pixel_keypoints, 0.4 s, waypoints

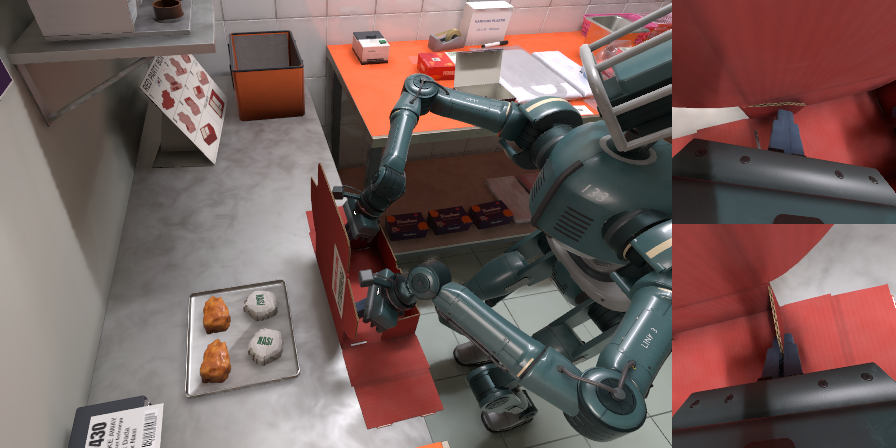R 9 49 1010, -51 66 55, -22 -72 66, 3. L 27 188 845, -67 43 61, 20 -68 70, 0. Base. Camera 1588, 3 -70 -71

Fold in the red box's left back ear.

R531485507503535508502528503 L562609485519630487517642486 B500500500
